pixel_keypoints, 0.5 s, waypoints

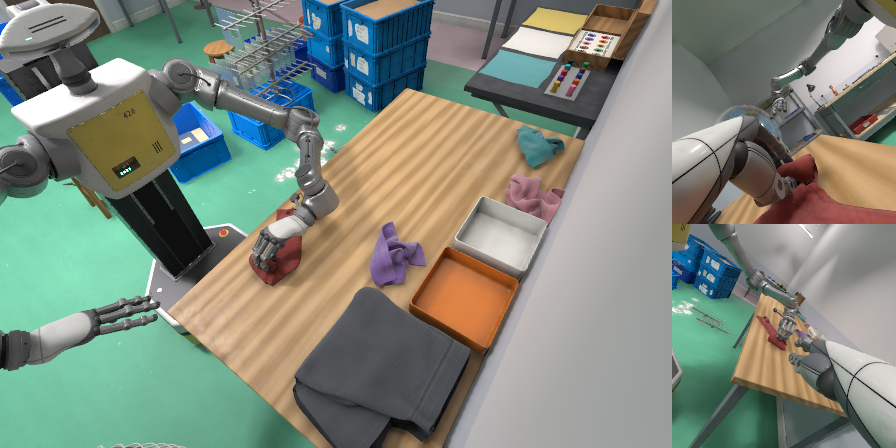R -469 241 724, 24 51 82, 79 -59 14, 39, tips 30 105 101, 29 155 104, 5 166 110, -18 153 110. L -194 100 920, -41 86 30, 56 -2 83, 15, tips 16 -36 134, 25 -68 137, 6 -66 135, -11 -64 131. Base. Camera 1601, -7 -63 -78

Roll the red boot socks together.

R228645500265683499292654501t500499501i500500500m500500500r500503496 L444497500430553494425555507t501486495i499508496m500501498r500502500 B500500500
